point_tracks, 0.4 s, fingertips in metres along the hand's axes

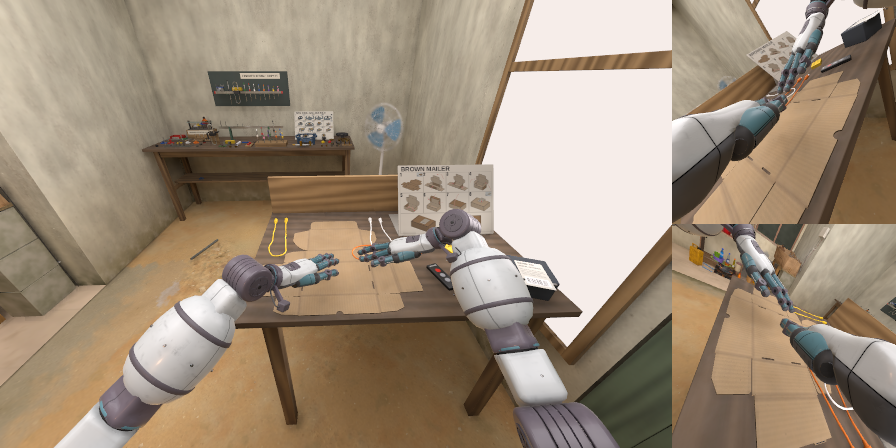R 194 163 788, -12 83 55, -90 -32 28, 33, tips 73 128 92, 37 174 124, 6 189 126. L -76 210 740, 17 71 68, -58 64 -51, 35, tips 72 -128 92, 38 -177 119, 6 -189 126. Base. Head 0 31. Camera 1413, 0 -85 -52
0: (404.6, 244.4, 0.722)
1: (402.4, 276.2, 0.781)
2: (386.5, 270.1, 0.796)
3 thumb: (0.073, 0.128, 0.092)
4 index: (0.037, 0.174, 0.124)
5 middle: (0.006, 0.189, 0.126)
10: (299.6, 268.7, 0.658)
11: (304.5, 298.6, 0.726)
12: (315.8, 284.5, 0.755)
13 thumb: (0.072, -0.128, 0.092)
14 index: (0.038, -0.177, 0.119)
15 middle: (0.006, -0.189, 0.126)
base: (0.000, 0.000, 0.000)
head: (0.000, 0.549)

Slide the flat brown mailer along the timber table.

0: (407.6, 247.9, 0.767)
1: (405.0, 277.2, 0.828)
2: (389.9, 272.4, 0.838)
3 thumb: (0.072, 0.129, 0.091)
4 index: (0.037, 0.177, 0.119)
10: (313.7, 278.0, 0.707)
11: (317.6, 304.0, 0.778)
12: (328.3, 290.9, 0.803)
14 index: (0.037, -0.177, 0.119)
